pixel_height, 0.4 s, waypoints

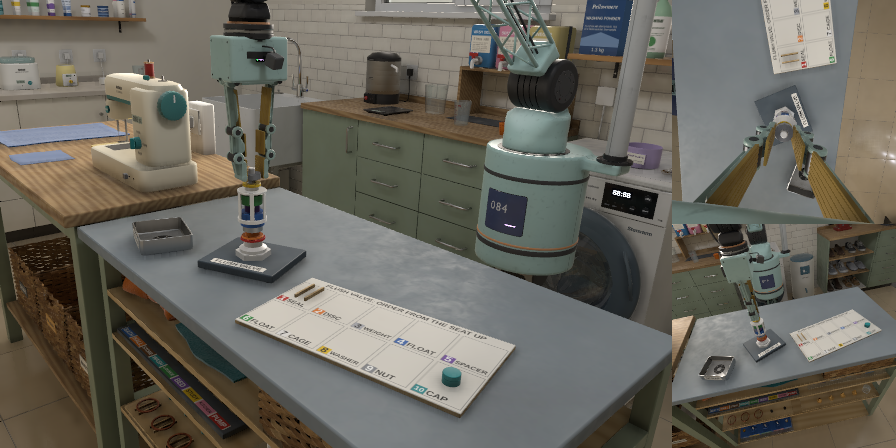R -156 273 1094, 0 100 0, -80 0 -60, 32. Camera 477, 1 33 94, 100 -3 0

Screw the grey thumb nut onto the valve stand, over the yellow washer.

R250165205500577500468
